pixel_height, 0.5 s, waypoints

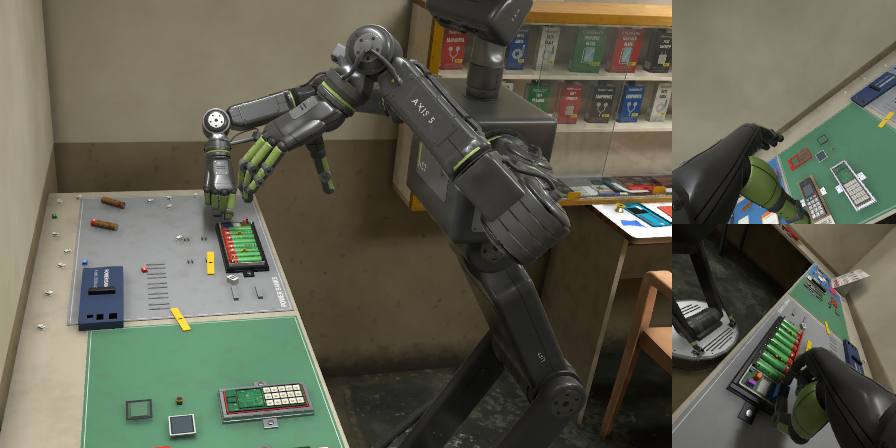R -203 800 1701, 0 100 1, 24 0 -97, 9, tips 17 30 107, 18 62 109, 7 45 63, -10 43 56, -22 41 51. L -36 428 1022, 0 100 0, 97 0 24, 96, tips 15 12 123, 21 -106 124, 4 -106 125, -13 -107 122, -28 -104 102. Base. Camera 840, 3 43 90, 100 -7 0

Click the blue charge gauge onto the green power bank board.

R225218036500501497491t500504497i501492496m500500500r500500500l500500500 L287186412 B500500500
